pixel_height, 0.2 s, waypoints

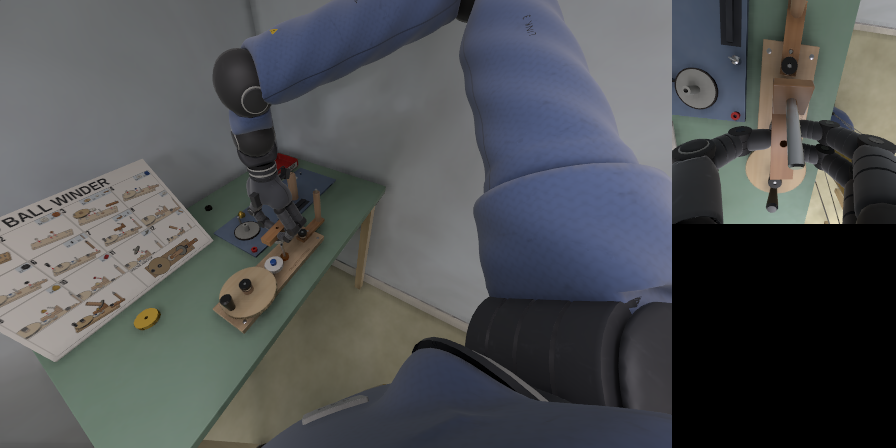R -156 444 418, 0 100 -1, 89 -1 -46, 22, tips 0 -23 158, 15 21 160, -15 21 160. Base. Camera 577, 0 70 71, 100 0 0

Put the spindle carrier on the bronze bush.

R279233124497501495485t500511495i500491497m500490496 B500500500
